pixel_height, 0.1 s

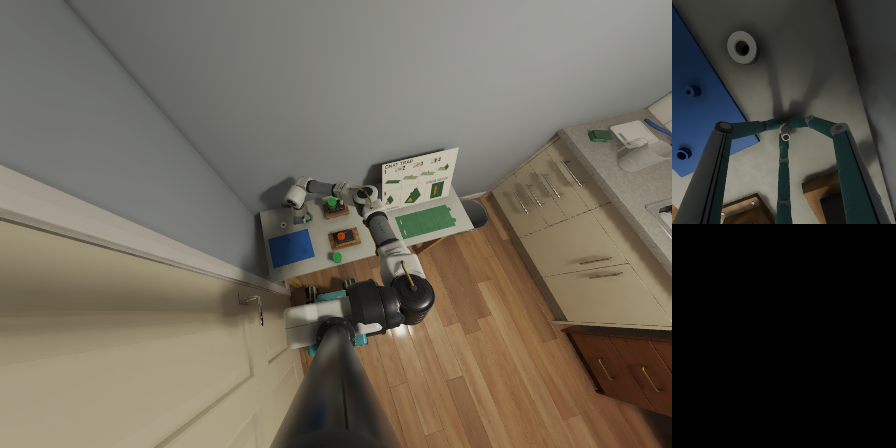R -186 1197 481, 1 100 0, 65 0 76, 12, tips 0 -11 198, 11 7 199, -12 7 198. Camera 1212, 0 93 36, 100 0 0

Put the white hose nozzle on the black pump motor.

R303219033501500501488t500515494i478487489m522490491
